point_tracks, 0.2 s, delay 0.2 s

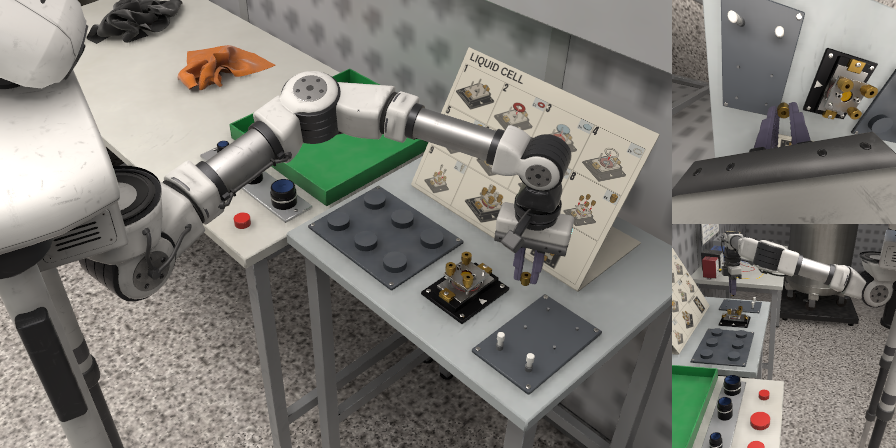R 312 81 1289, 4 76 65, -93 -21 31, 16. Base. Camera 1006, -4 -76 -64
0: (534.7, 216.1, 1.211)
1: (536.7, 274.8, 1.284)
2: (514.9, 269.7, 1.295)
base: (0.000, 0.000, 0.000)

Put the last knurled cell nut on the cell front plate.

0: (510.3, 203.2, 1.237)
1: (507.8, 257.8, 1.317)
2: (496.8, 260.3, 1.313)
